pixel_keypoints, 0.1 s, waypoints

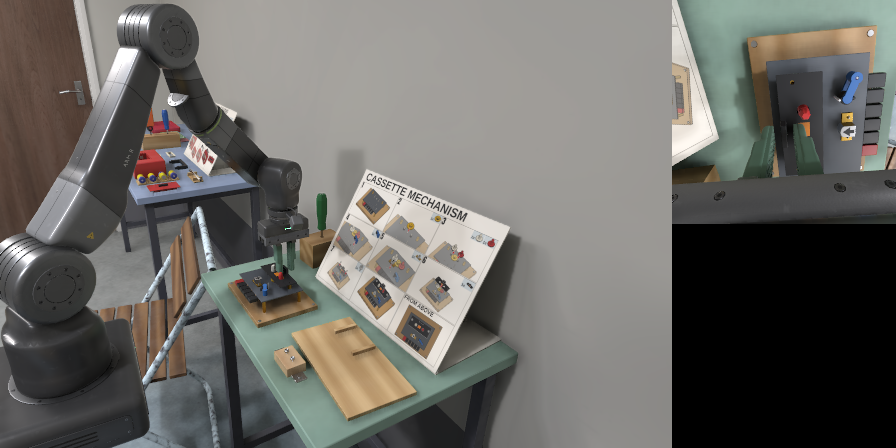R -122 101 1098, 0 93 37, -86 19 -48, 19. Camera 607, 2 -92 -40

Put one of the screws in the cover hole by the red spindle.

R447481490456548491440553491
